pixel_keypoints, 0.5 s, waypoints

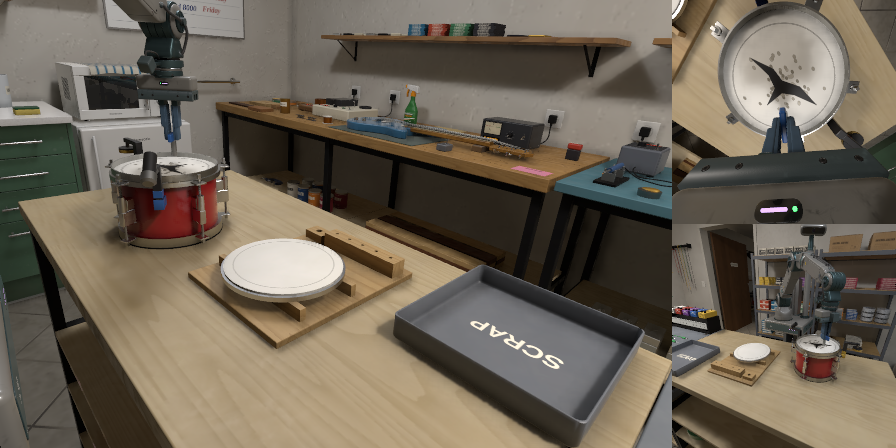R -357 -196 906, -5 93 38, -100 -3 -6, 8. Base. Camera 381, 6 -93 -37

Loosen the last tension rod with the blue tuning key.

R280255464294346469283346463 B500500500
